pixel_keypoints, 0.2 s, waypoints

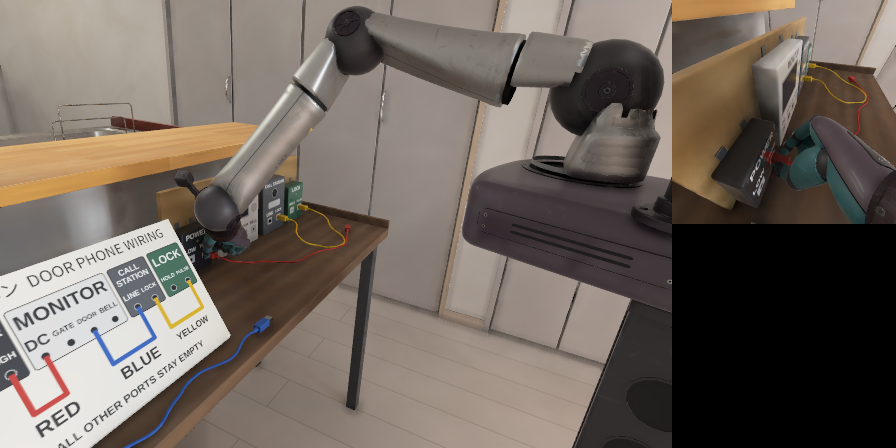R -276 61 857, -58 63 52, 44 -29 85, 0, tips 14 38 123, 15 61 125, 6 45 63, -10 43 56, -22 42 51. Camera 1127, 7 -93 -36

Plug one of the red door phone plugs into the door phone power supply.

R398488501372541503377539497t508526488i506469485m500501501r500500500l501500501
